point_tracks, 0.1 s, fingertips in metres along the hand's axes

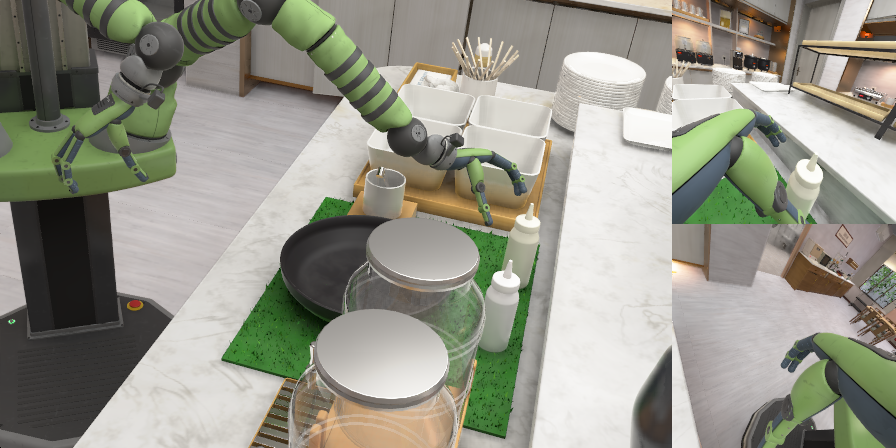R -391 -77 1403, -4 83 56, -94 15 -29, 102, tips 15 -18 143, 23 98 144, 7 99 144. L 339 -41 1649, 56 82 11, -63 51 -58, 110, tips 16 22 143, 23 -103 143, 6 -102 143. Camera 1013, 7 -84 -54
0: (98.7, 115.4, 1.336)
1: (142.9, 173.6, 1.421)
2: (70.2, 183.2, 1.385)
3 thumb: (0.015, -0.018, 0.143)
4 index: (0.023, 0.098, 0.144)
5 middle: (0.007, 0.099, 0.144)
10: (470.9, 153.0, 1.635)
11: (486.0, 218.8, 1.611)
12: (519.1, 186.9, 1.687)
13 thumb: (0.016, 0.022, 0.143)
14 index: (0.023, -0.103, 0.143)
15 middle: (0.006, -0.102, 0.143)

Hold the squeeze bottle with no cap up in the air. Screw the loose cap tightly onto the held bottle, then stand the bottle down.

0: (98.7, 115.5, 1.336)
1: (143.0, 173.7, 1.421)
2: (70.1, 183.3, 1.385)
10: (467.7, 139.3, 1.627)
11: (483.0, 205.0, 1.604)
12: (515.8, 174.1, 1.679)
13 thumb: (0.016, 0.021, 0.143)
15 middle: (0.006, -0.103, 0.143)
